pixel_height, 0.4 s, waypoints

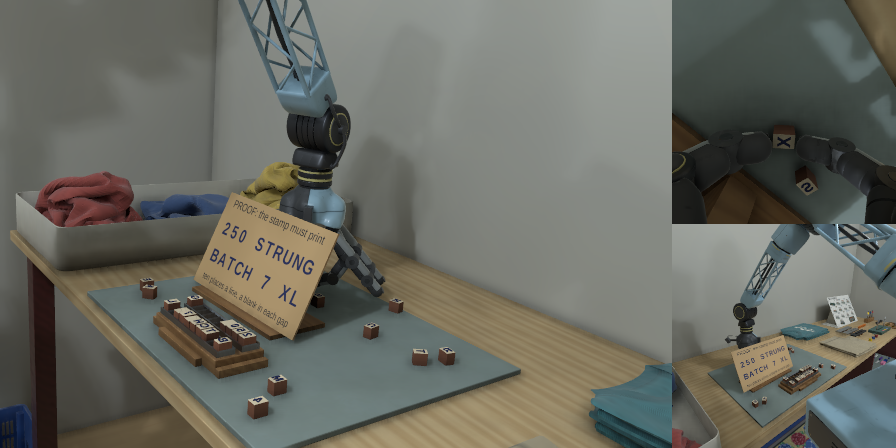R -19 414 1195, 0 100 0, 99 0 -10, 20, tips 0 -23 158, 30 124 157, 0 21 160, -30 124 157. Base. Camera 443, 2 25 97, 100 -8 0

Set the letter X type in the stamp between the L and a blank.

R306282030500500500489t500505500i500499500m500493500r500500500 B500500500
